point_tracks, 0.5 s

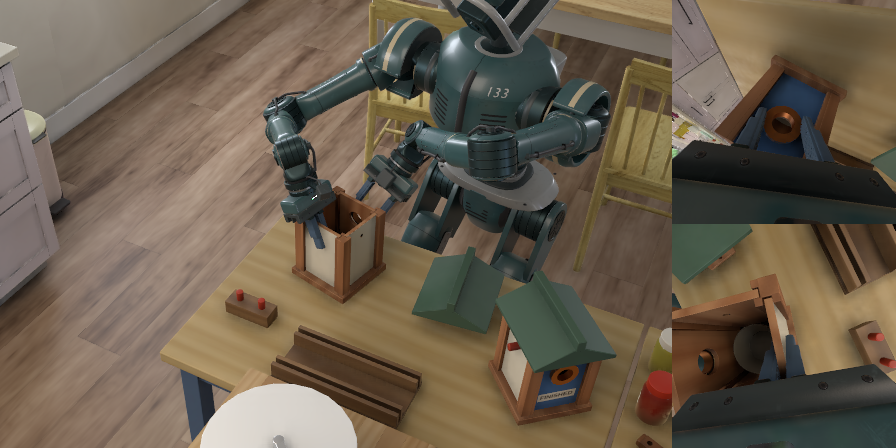R -29 36 1789, 30 87 38, -66 48 -58, 7. L 65 -27 1875, -59 76 28, 72 65 -26, 48. Base. Camera 1304, 1 -77 -64
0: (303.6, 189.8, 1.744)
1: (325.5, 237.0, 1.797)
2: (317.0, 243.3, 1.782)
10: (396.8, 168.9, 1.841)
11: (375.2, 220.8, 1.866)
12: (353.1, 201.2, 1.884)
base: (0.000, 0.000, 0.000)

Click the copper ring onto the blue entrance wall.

0: (304.2, 189.2, 1.745)
1: (325.0, 237.3, 1.797)
2: (318.7, 241.9, 1.785)
10: (394.2, 170.8, 1.836)
11: (370.9, 221.4, 1.861)
12: (352.0, 204.6, 1.876)
